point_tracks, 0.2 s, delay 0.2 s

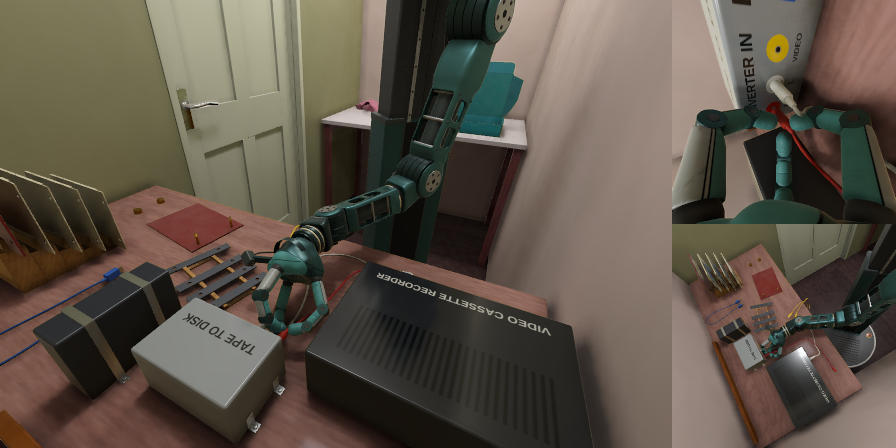R -85 173 475, -14 88 -45, 59 44 68, 17, tips 0 -17 138, 14 8 136, -14 8 136. Base. Camera 438, 1 -85 -52
0: (296.2, 261.6, 0.529)
1: (272.6, 331.1, 0.462)
2: (289.3, 335.6, 0.487)
3: (0.000, -0.017, 0.138)
4: (0.014, 0.008, 0.136)
5: (-0.014, 0.008, 0.136)
base: (0.000, 0.000, 0.000)

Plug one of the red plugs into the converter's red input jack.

0: (296.8, 261.3, 0.531)
1: (275.9, 331.1, 0.468)
2: (286.3, 334.1, 0.483)
3: (0.000, -0.009, 0.134)
4: (0.007, 0.004, 0.133)
5: (-0.007, 0.004, 0.133)
